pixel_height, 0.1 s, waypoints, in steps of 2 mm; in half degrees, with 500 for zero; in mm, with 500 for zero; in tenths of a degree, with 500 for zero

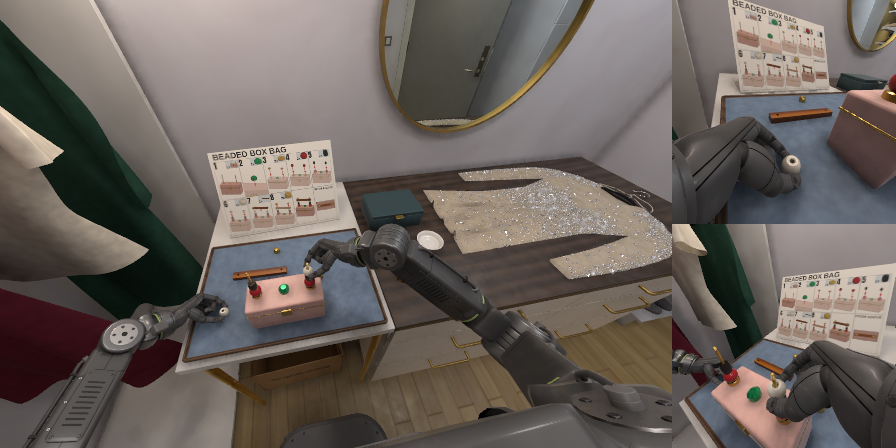R -61 447 298, -66 67 -34, -43 4 90, 14, tips 13 20 105, 13 55 106, 5 38 53, -8 34 48, -18 34 43. L -312 604 267, 74 67 7, 9 0 -100, 12, tips 13 -21 105, 13 -54 106, 5 -37 62, -8 -34 56, -18 -33 50. Base. Camera 1464, 0 71 71, 100 0 0

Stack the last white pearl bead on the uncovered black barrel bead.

R309268509500500500509t500494500i500508500m500499503r500500500l500499502 L221310430500500500488t501488497i502511497m500500497r500500497l500500498 B500500500
